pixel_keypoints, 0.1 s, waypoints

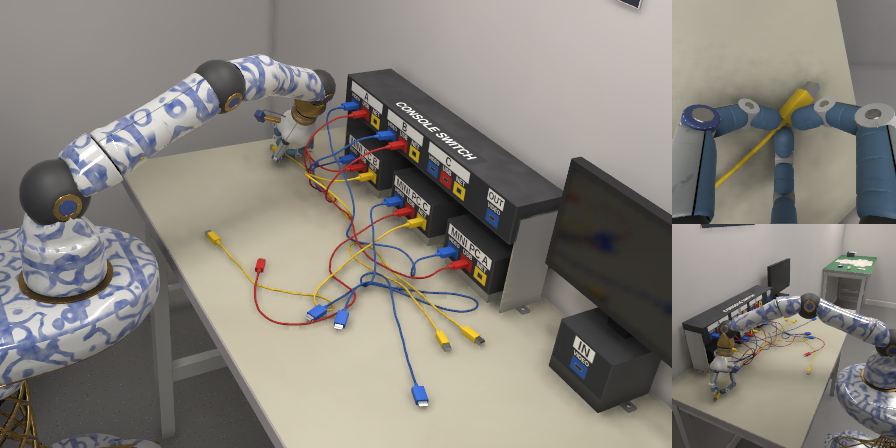R -125 -167 1935, -35 49 80, 47 -65 60, 11, tips 0 -12 133, 13 8 131, -11 6 133. Base. Camera 909, 7 -84 -53

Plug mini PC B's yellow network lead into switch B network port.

R462352502444401503449393500t500503500i502501502m503498500 B499501500
